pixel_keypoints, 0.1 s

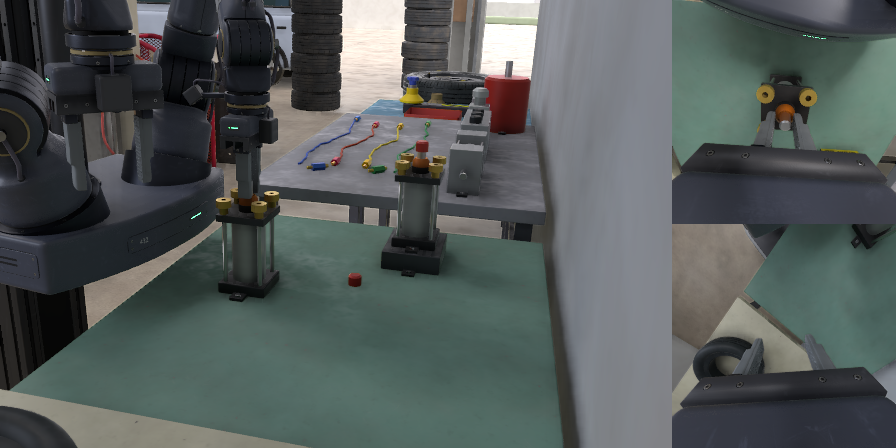R -249 -55 746, -3 94 33, 84 -15 51, 60. L -139 -58 1073, -3 95 32, 25 -31 92, 25. Base. Camera 473, 3 -94 -33

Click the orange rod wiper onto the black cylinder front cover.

R268261500 L411324498418430500406442496 B500500500
